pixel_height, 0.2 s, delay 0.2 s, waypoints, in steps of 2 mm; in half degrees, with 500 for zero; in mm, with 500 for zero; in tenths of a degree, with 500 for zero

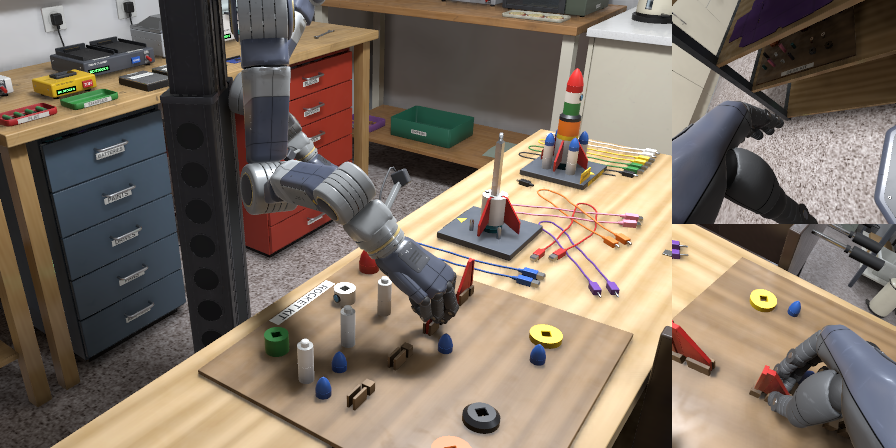R 143 584 859, 17 96 24, 81 0 -59, 4, tips 15 36 124, 24 54 126, 7 55 126, -10 40 66, -21 39 60. L -28 777 1650, 0 100 0, -99 0 13, 96, tips 15 12 123, 21 -106 124, 4 -106 125, -13 -107 122, -28 -104 102. Base. Camera 1428, -1 45 89, 100 1 0

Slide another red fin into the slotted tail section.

R433290439499500500496t501509497i498493498m499495497r500500497l501500497 L328203326500500500500 B500500500
